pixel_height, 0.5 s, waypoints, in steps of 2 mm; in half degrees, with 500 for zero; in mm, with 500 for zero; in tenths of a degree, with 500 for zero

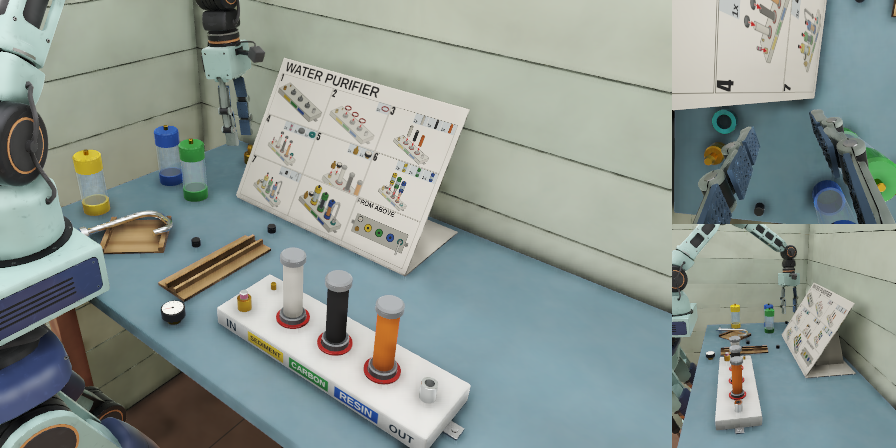R -189 494 1183, 12 99 -6, -30 -3 -95, 57. Base. Camera 1471, 2 52 85, 100 -4 0

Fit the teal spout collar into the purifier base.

R261147449502512498500
